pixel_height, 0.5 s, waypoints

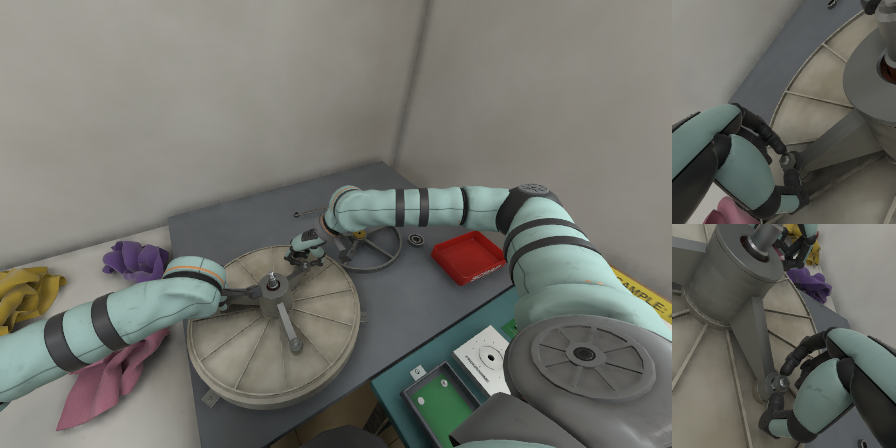R -49 493 387, 2 100 0, -99 2 12, 11, tips 14 23 90, 17 56 92, 6 36 59. L -210 491 294, 0 100 -1, 39 -1 -92, 11, tips 14 -23 90, 14 -55 92, 5 -37 57. Base. Head -30 38. Camera 560, 3 68 73, 100 -4 0

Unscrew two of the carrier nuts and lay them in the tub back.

R305264067501624501497t501503501i498498500m500500503 L225296068500625499497t501497501i500503500m500500505 B500500500 E499500
